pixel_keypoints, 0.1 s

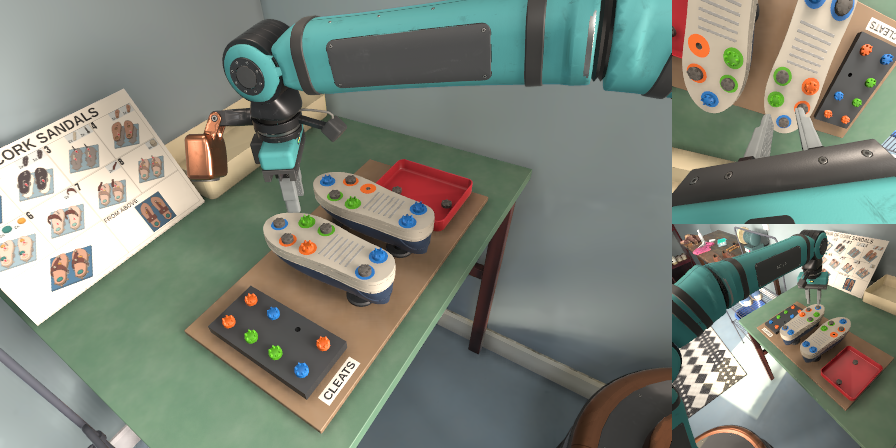R -67 -44 706, 11 73 67, -7 68 -73, 32. Camera 610, -10 -73 -67

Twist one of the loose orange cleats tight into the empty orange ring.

R411409467430486472427520470
